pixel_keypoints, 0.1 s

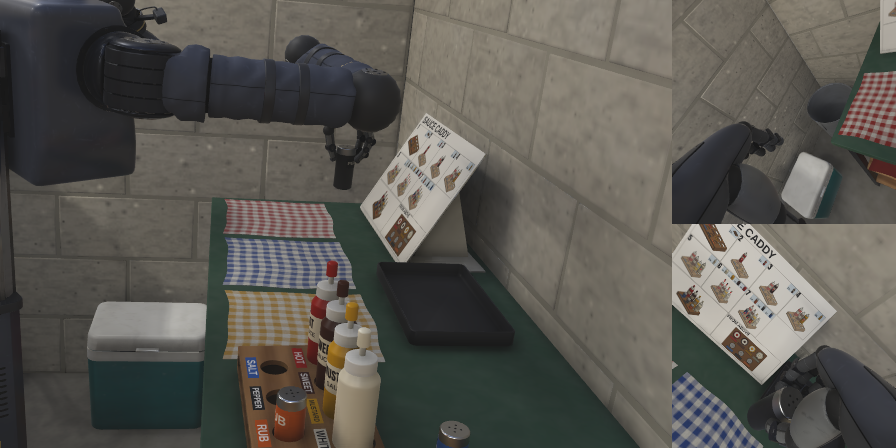R 19 -140 1500, -8 94 33, 94 -4 34, 30, tips 14 23 124, 21 67 126, 4 69 125, -12 63 122, -28 64 109. L -421 -322 1739, -8 94 33, -46 25 -85, 96, tips 15 12 123, 21 -106 124, 4 -106 125, -13 -107 122, -28 -104 102. Base. Camera 605, 9 -94 -33

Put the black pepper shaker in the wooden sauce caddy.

R513296476498387479515388474t501519495i499489497m500493498r500501500l500501500 L320215500
